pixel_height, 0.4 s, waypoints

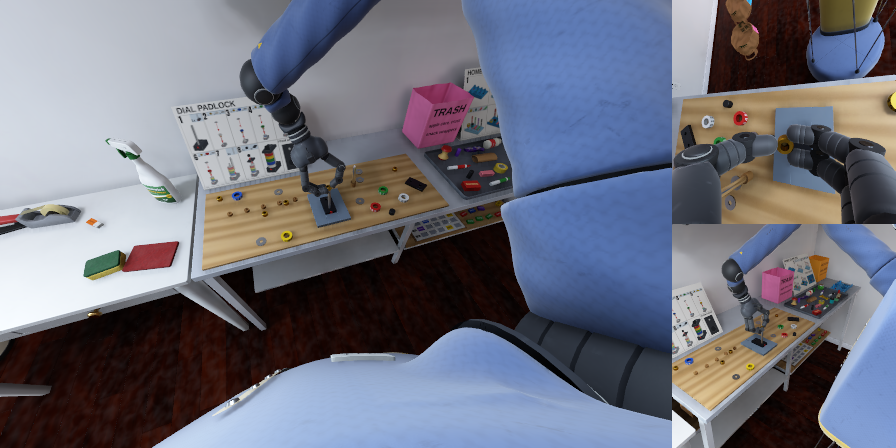R -23 514 539, 42 88 -22, -90 37 -25, 10, tips 0 -19 159, 15 12 160, -15 15 160. Base. Camera 637, 0 79 61, 100 0 0

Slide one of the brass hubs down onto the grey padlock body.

R328187129500500501497t500502499i500500500m500498499 B500500500
